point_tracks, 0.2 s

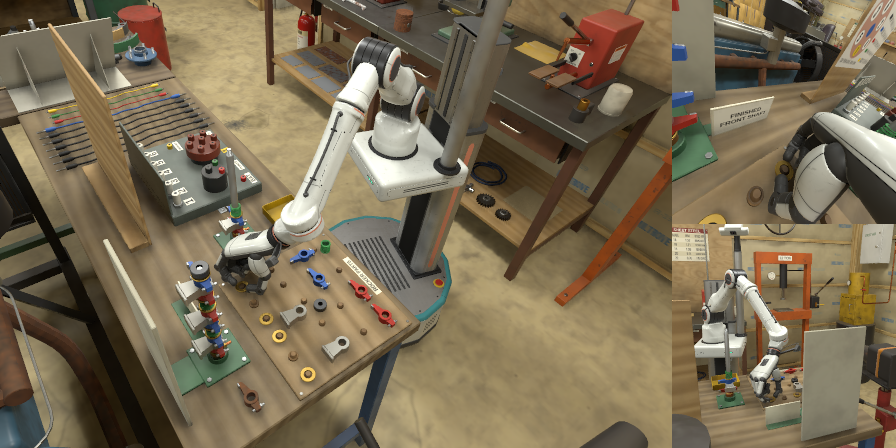R -248 169 1191, -16 83 54, -92 -33 22, 13, tips 24 41 154, 25 89 156, 9 62 104, -14 57 92, -30 56 83. Base. Camera 983, 8 -70 -71
0: (243.0, 251.0, 1.126)
1: (246.1, 289.4, 1.187)
2: (235.1, 284.9, 1.195)
3: (0.024, 0.041, 0.154)
4: (0.025, 0.089, 0.156)
5: (0.009, 0.062, 0.104)
6: (-0.014, 0.057, 0.092)
7: (-0.030, 0.056, 0.083)
base: (0.000, 0.000, 0.000)

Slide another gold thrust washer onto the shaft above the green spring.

0: (243.1, 250.6, 1.125)
1: (244.0, 288.1, 1.187)
2: (237.4, 285.4, 1.192)
3: (0.024, 0.046, 0.153)
4: (0.026, 0.086, 0.155)
5: (0.009, 0.062, 0.099)
6: (-0.014, 0.057, 0.088)
7: (-0.029, 0.057, 0.079)
